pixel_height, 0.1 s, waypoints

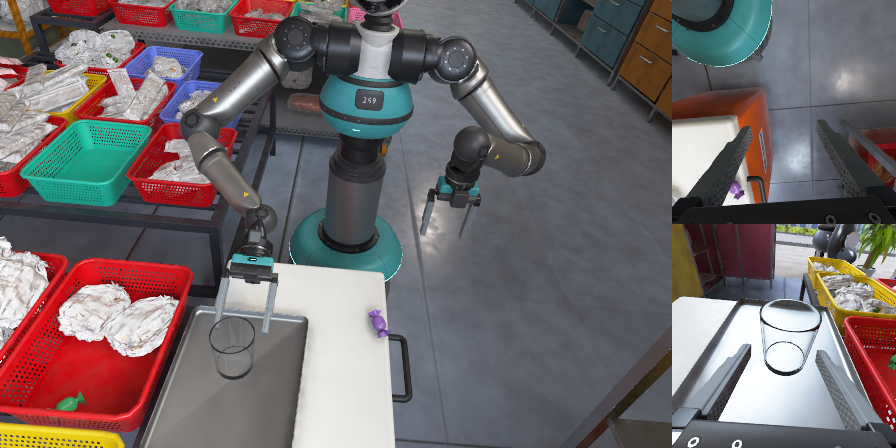R -118 693 523, -5 38 -92, -100 0 5, 80. L 305 635 773, 0 100 0, 100 0 -3, 80. Camera 831, 6 63 77, 100 -9 0

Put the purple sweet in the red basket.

R302306145539486504469 L442230196500501500500
